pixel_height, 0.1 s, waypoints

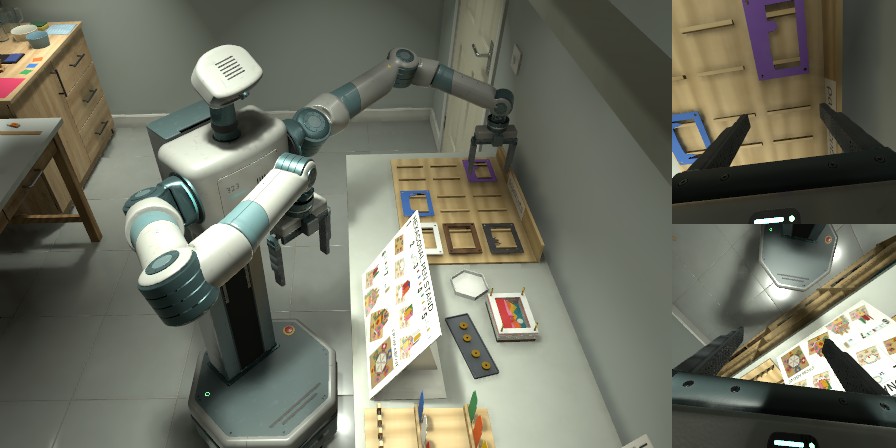R -98 891 861, 0 100 0, 71 0 71, 128. L 502 1116 1517, 0 100 0, 100 0 0, 113. Base. Camera 1227, -2 67 75, 100 3 0

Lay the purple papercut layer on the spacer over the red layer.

R302263336 L483154108501500500500 B500500500
